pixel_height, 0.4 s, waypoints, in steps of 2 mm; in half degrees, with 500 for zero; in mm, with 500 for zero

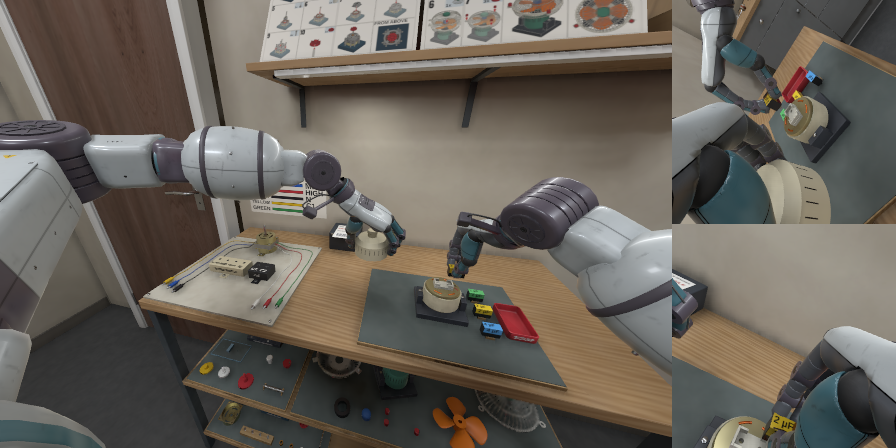R 296 311 465, -10 98 18, 27 -15 95, 12, tips 21 41 153, 29 74 154, 6 75 154. L 99 292 537, 13 91 39, -96 1 29, 84, tips 21 -3 154, 30 -107 155, 6 -107 154. Camera 1277, 0 39 92, 100 0 0

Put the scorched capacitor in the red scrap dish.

R493281472529501492488t502524492i500486495m500494497 L372244493500500500484t500491501i500505500m500503500
